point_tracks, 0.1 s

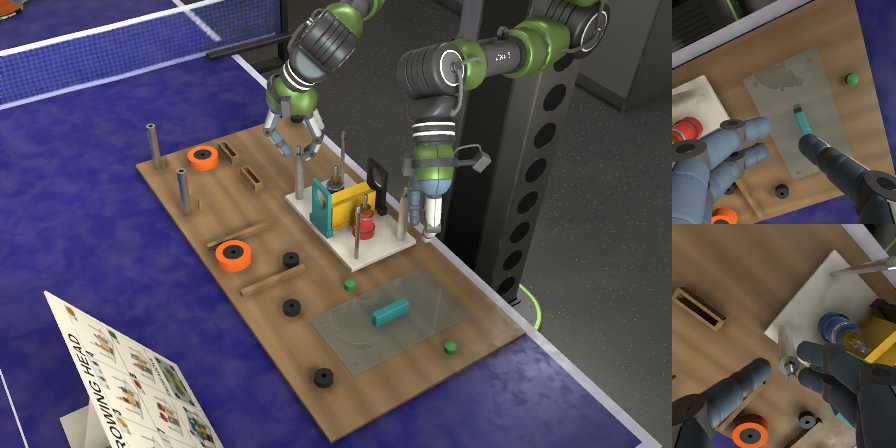R -73 -136 1315, 3 75 66, 98 11 -17, 20, tips 0 -19 145, 12 19 147, -12 18 146. L 136 2 1097, -2 75 66, 7 66 -75, 22, tips 0 20 145, 12 -19 147, -12 -19 147. Base. Camera 901, 2 -75 -66
0: (290.4, 92.4, 1.236)
1: (284.7, 148.1, 1.319)
2: (305.8, 150.0, 1.312)
3: (0.000, -0.019, 0.145)
4: (0.012, 0.019, 0.147)
5: (-0.012, 0.018, 0.146)
10: (431.7, 160.8, 1.018)
11: (425.7, 233.4, 1.081)
12: (421.2, 215.3, 1.113)
13: (0.000, 0.020, 0.145)
14: (0.012, -0.019, 0.147)
15: (-0.012, -0.019, 0.147)
base: (0.000, 0.000, 0.000)

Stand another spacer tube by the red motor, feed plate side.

0: (276.1, 64.3, 1.213)
1: (270.0, 122.4, 1.296)
2: (293.1, 124.3, 1.290)
3: (0.000, -0.021, 0.145)
5: (-0.012, 0.019, 0.146)
10: (382.3, 148.9, 1.046)
11: (376.8, 220.0, 1.109)
12: (377.6, 202.7, 1.141)
14: (0.012, -0.019, 0.146)
